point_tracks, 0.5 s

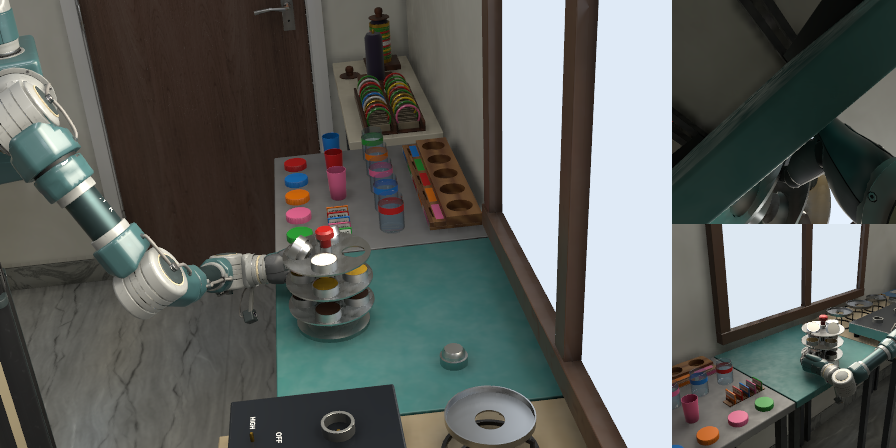R -13 106 1732, 67 12 -74, 73 -29 62, 27, tips 16 18 124, 15 74 125, 7 45 62, -10 43 56, -22 42 51. Base. Camera 1745, -9 -89 -46
0: (289.6, 267.4, 1.821)
1: (319.3, 281.1, 1.718)
2: (336.9, 273.4, 1.747)
3: (0.016, 0.018, 0.124)
4: (0.015, 0.074, 0.125)
5: (0.007, 0.045, 0.062)
6: (-0.010, 0.043, 0.056)
7: (-0.022, 0.042, 0.051)
base: (0.000, 0.000, 0.000)

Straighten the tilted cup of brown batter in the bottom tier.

0: (289.4, 267.9, 1.822)
1: (318.8, 281.4, 1.718)
2: (336.9, 273.4, 1.748)
3: (0.016, 0.017, 0.124)
4: (0.016, 0.075, 0.125)
5: (0.007, 0.044, 0.063)
6: (-0.011, 0.042, 0.056)
7: (-0.022, 0.041, 0.051)
